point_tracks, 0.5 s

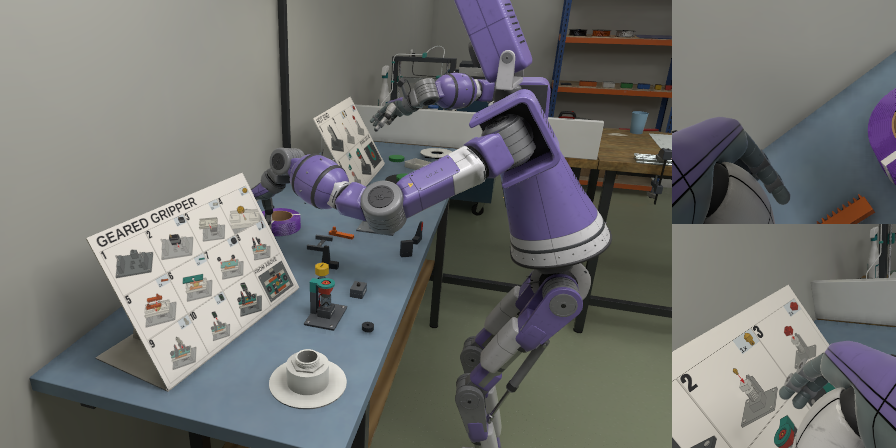R 138 -342 1904, -71 66 26, -3 -39 92, 83, tips 15 -2 124, 24 95 125, 7 96 125, -10 40 66. L -212 6 1486, 0 92 39, 94 13 -32, 15, tips 15 -26 125, 15 -68 126, 6 -44 74, -10 -40 66. Base. Camera 657, 0 -92 -39
0: (400.7, 98.7, 1.873)
1: (376.5, 127.1, 1.857)
2: (373.7, 120.3, 1.952)
3: (0.015, -0.002, 0.124)
4: (0.024, 0.095, 0.125)
5: (0.007, 0.096, 0.125)
6: (-0.010, 0.040, 0.066)
10: (253.7, 182.8, 1.440)
11: (262.1, 226.1, 1.481)
12: (250.4, 224.4, 1.492)
13: (0.015, -0.026, 0.125)
14: (0.015, -0.068, 0.126)
15: (0.006, -0.044, 0.074)
16: (-0.010, -0.040, 0.066)
base: (0.000, 0.000, 0.000)

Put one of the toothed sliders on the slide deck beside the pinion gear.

0: (400.7, 98.7, 1.873)
1: (376.5, 127.1, 1.857)
2: (373.7, 120.4, 1.952)
6: (-0.010, 0.040, 0.065)
10: (254.5, 195.2, 1.453)
11: (261.1, 237.5, 1.495)
12: (252.8, 236.2, 1.503)
13: (0.015, -0.034, 0.123)
14: (0.015, -0.060, 0.124)
15: (0.006, -0.044, 0.073)
16: (-0.010, -0.040, 0.065)
